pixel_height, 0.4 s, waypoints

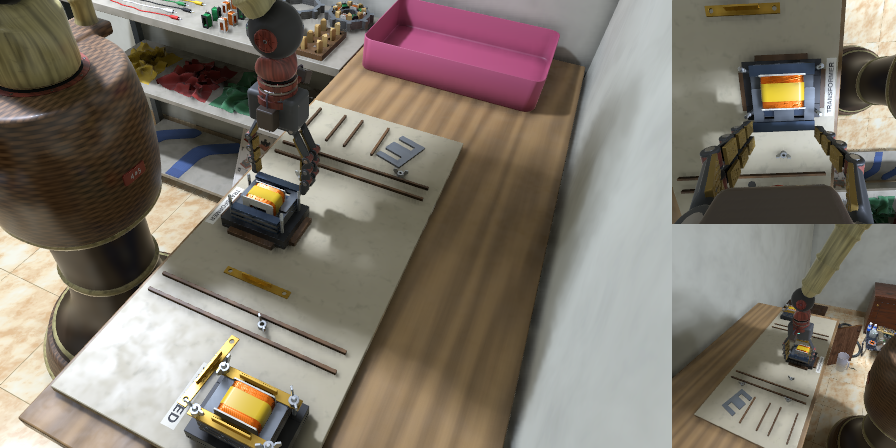R -75 609 713, 0 100 0, -91 0 42, 95. Base. Camera 692, 3 72 69, 100 -4 0

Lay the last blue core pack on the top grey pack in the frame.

R279175080500500500489 B500500500
